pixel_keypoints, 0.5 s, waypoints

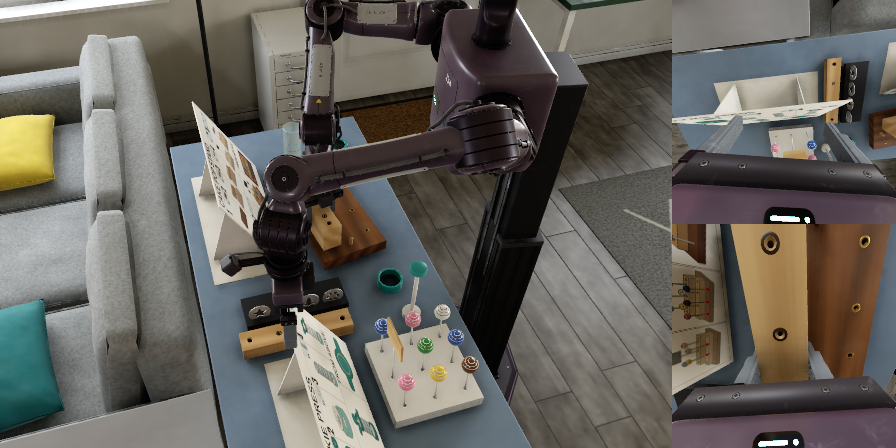R -42 -16 1650, -1 70 72, 90 -31 32, 50. L -81 153 1102, -1 70 72, -10 -71 69, 110. Base. Camera 1257, 2 -70 -71

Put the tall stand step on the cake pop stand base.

R483444507473500507493490505 L450563500451587500454678500 B500500500
